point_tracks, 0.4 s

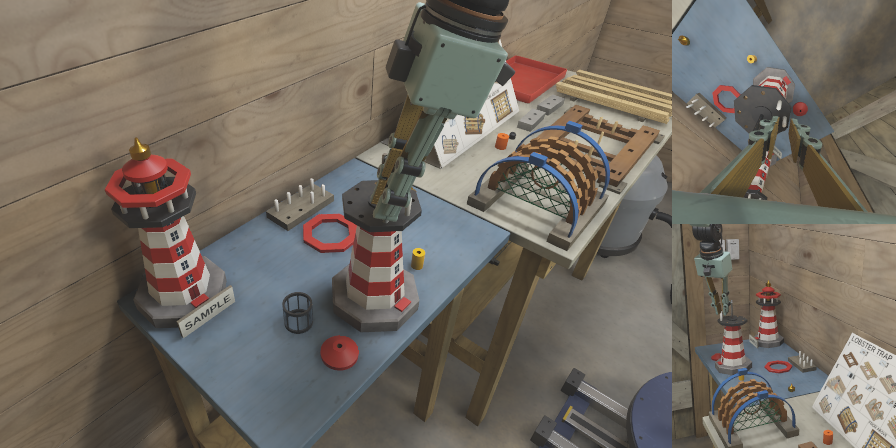R 72 -36 668, -26 75 61, 5 64 -77, 22. Camera 664, 0 -77 -64
0: (418.7, 121.1, 0.595)
1: (385.0, 188.2, 0.684)
2: (389.0, 206.1, 0.652)

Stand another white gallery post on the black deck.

0: (408.8, 104.3, 0.573)
1: (375.1, 176.0, 0.662)
2: (379.3, 193.9, 0.630)
